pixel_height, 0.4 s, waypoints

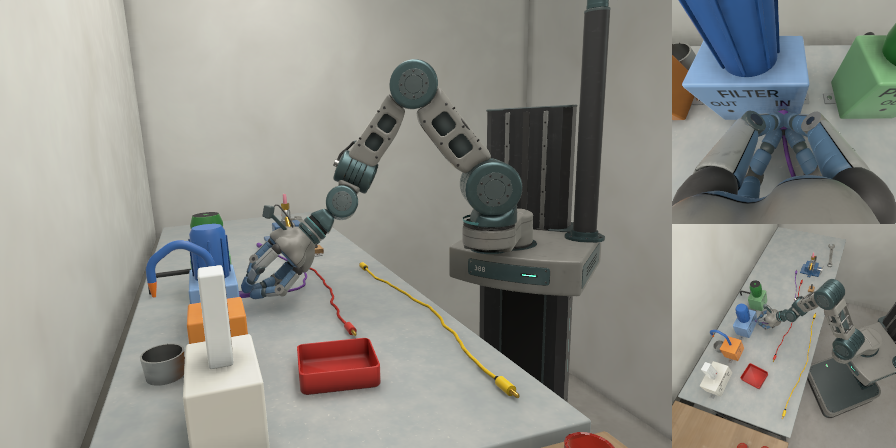R -197 339 983, -77 61 -21, 23 56 80, 6, tips 0 -10 160, 9 0 160, 0 15 157, -16 0 157. Base. Camera 391, -1 21 98, 100 6 0

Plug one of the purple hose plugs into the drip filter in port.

R241286054499500503494t500511495i486500493m500492496r508500497 B500500500
